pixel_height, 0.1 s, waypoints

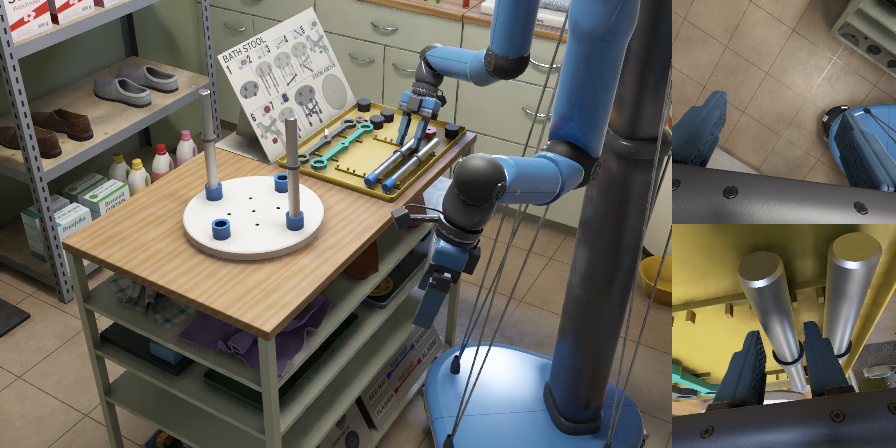R 181 1006 1869, -30 84 -46, 84 1 -54, 35. L 136 816 995, -30 95 -7, 17 12 98, 94. Base. Camera 1047, 0 56 83, 100 1 0

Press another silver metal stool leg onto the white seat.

R406147027500500500465 L425300231 B500500500
